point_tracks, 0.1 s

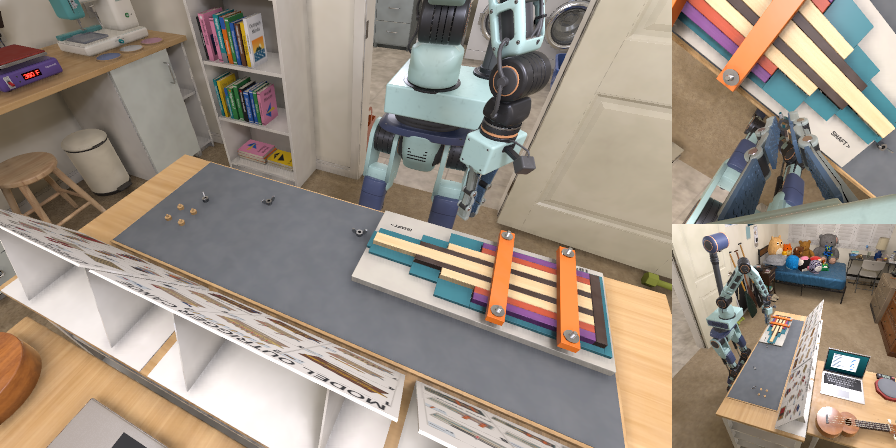R 291 -35 719, 0 71 71, -85 37 -37, 16. Base. Camera 610, -1 -71 -71
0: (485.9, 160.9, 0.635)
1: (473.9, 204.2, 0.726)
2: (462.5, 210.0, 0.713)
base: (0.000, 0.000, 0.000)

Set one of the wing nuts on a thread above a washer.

0: (515.2, 166.4, 0.622)
1: (497.3, 211.2, 0.710)
2: (491.0, 214.6, 0.703)
